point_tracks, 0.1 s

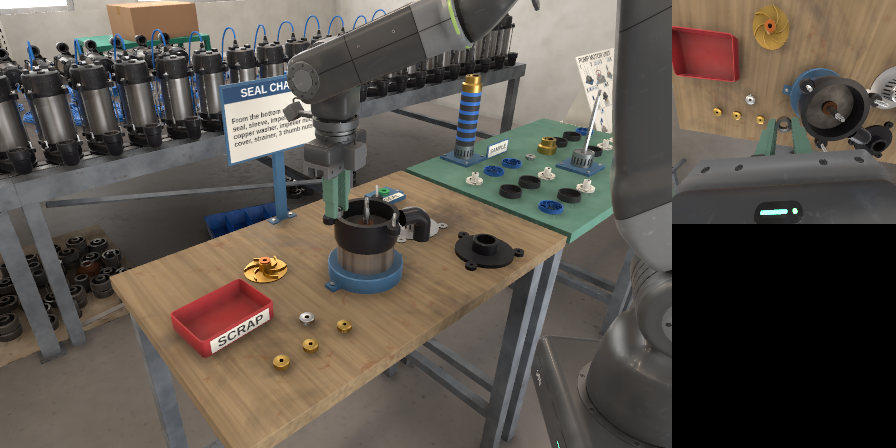R 2 -29 782, 1 87 49, 55 -41 72, 20. Camera 534, -1 -87 -49
0: (335.0, 135.3, 0.723)
1: (329.1, 210.3, 0.767)
2: (342.5, 200.8, 0.796)

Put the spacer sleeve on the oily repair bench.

0: (314.1, 164.6, 0.704)
1: (309.8, 239.4, 0.749)
2: (322.1, 229.9, 0.775)
